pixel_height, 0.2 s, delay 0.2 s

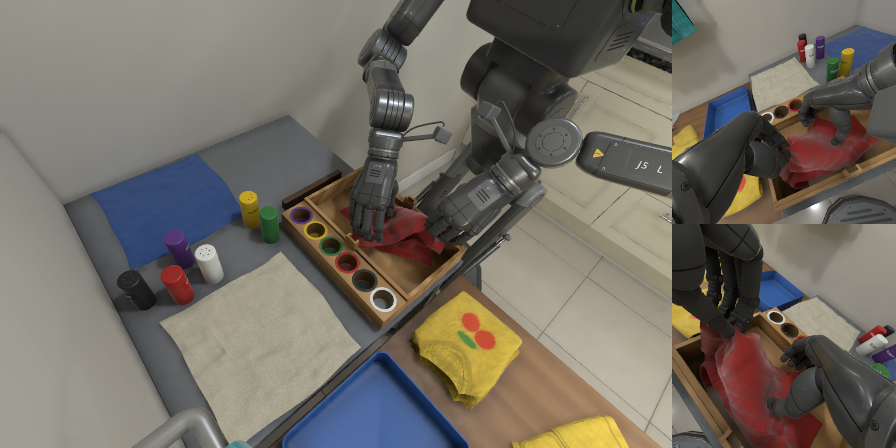R 143 545 438, 23 97 -11, -44 1 -90, 59, tips 15 10 124, 21 84 125, 4 84 125, -13 84 122, -28 87 110. L 226 483 402, -15 95 28, 76 -7 64, 0, tips 15 -47 121, 17 -59 126, 4 -54 124, -12 -51 122, -28 -53 109. Base. Camera 608, 6 78 62, 100 -8 0

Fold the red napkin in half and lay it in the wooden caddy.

R383230043502492506501t500500500i500500500m500500500r500500500l500500500 L434220124500500500501t504479489i503520492m501505498r500499500l500500500 B500500500
